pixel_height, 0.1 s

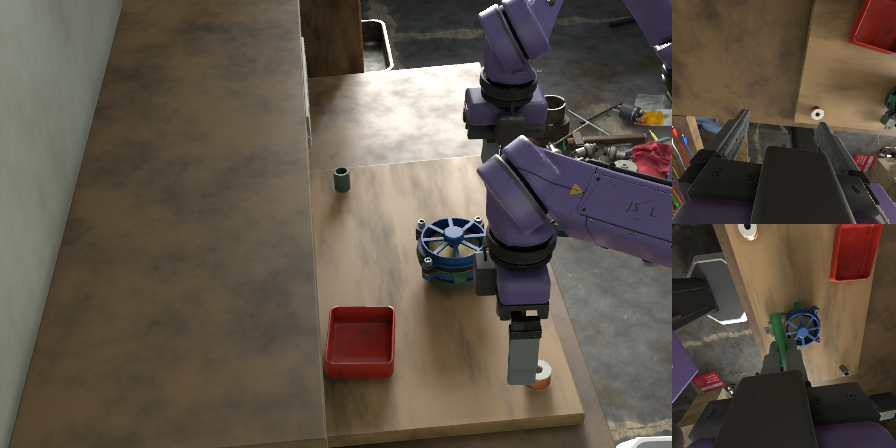R 156 762 1051, -7 100 2, -100 -7 -5, 11. L 140 776 764, 0 100 0, 2 0 100, 94. Base. Camera 982, -5 62 78, 100 7 0

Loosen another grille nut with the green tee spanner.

R490172220497500495489 L514338206 B500500500
